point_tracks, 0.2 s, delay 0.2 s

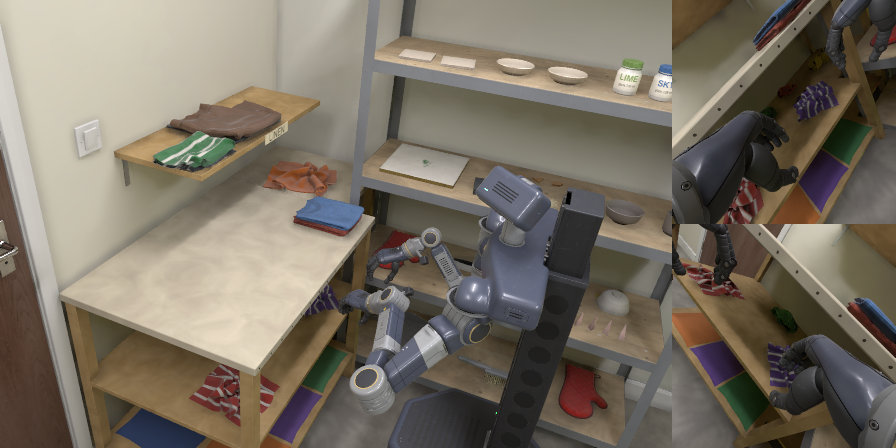R 152 193 2006, -32 82 47, -95 -27 -18, 40, tips 15 19 124, 21 74 125, 4 74 126, -13 75 122, -28 77 109. L 63 290 1808, -23 72 65, 57 64 -50, 40, tips 15 -19 124, 21 -74 125, 4 -75 125, -13 -75 122, -28 -77 109. Base. Camera 1837, 7 -86 -50
0: (390.7, 250.5, 1.949)
1: (386.1, 279.7, 2.011)
2: (370.2, 275.5, 2.000)
3: (0.015, 0.019, 0.124)
4: (0.021, 0.074, 0.125)
5: (0.004, 0.074, 0.126)
6: (-0.013, 0.075, 0.122)
7: (-0.028, 0.077, 0.109)
10: (364.7, 290.1, 1.729)
11: (360.3, 321.3, 1.792)
12: (349.1, 307.5, 1.823)
13: (0.015, -0.019, 0.124)
14: (0.021, -0.074, 0.125)
15: (0.004, -0.075, 0.125)
16: (-0.013, -0.075, 0.122)
17: (-0.028, -0.077, 0.109)
base: (0.000, 0.000, 0.000)

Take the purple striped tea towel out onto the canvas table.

0: (389.3, 259.4, 1.969)
1: (384.9, 288.1, 2.031)
2: (369.1, 283.9, 2.020)
5: (0.004, 0.075, 0.126)
10: (363.8, 299.9, 1.748)
11: (359.5, 330.4, 1.812)
12: (348.4, 316.6, 1.842)
14: (0.021, -0.075, 0.125)
